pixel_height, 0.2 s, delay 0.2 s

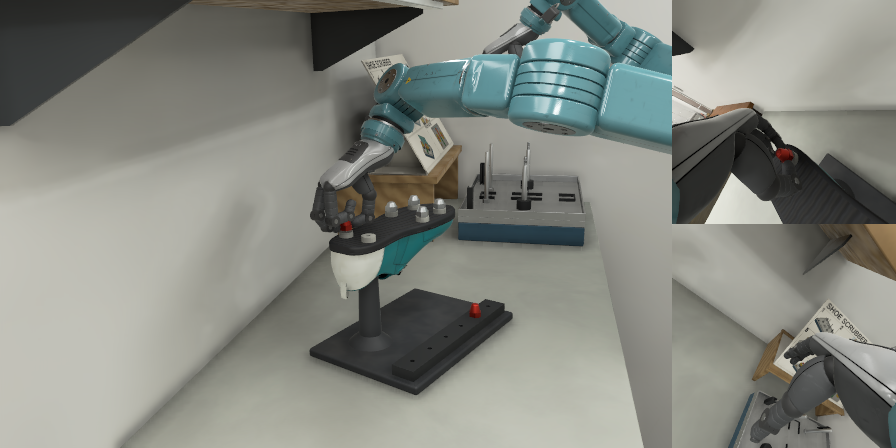R 335 117 1321, 0 100 0, -88 0 48, 96, tips 15 -12 123, 21 106 124, 4 106 125. L 2 273 892, 0 100 0, 82 0 57, 10, tips 17 -29 107, 18 -64 108, 6 -43 74. Base. Camera 470, -1 28 96, 100 5 0

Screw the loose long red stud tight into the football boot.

R500091353500500500500 L345232196499500500490t501495497i501506498m500500497 B500500500
